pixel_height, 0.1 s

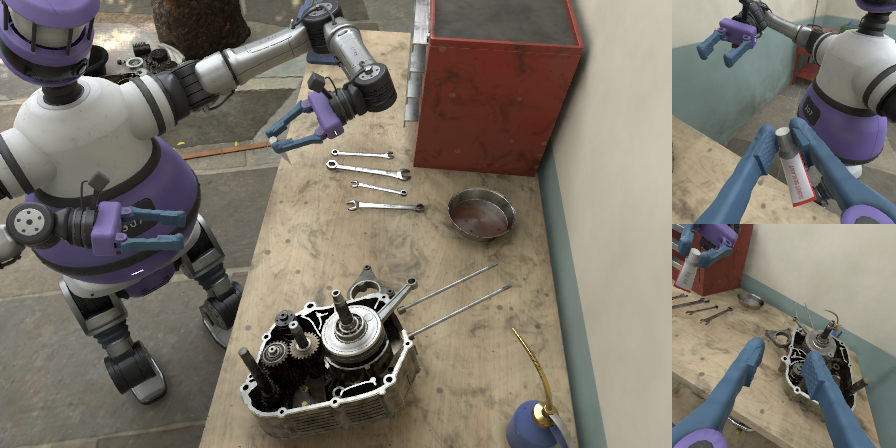R -274 693 566, 97 21 12, 15 -15 -98, 42. L -119 684 779, -89 33 -31, -42 -32 85, 14. Camera 961, -1 77 64, 100 1 0

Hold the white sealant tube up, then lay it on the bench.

R174198287501489496500 L261126299474507515487
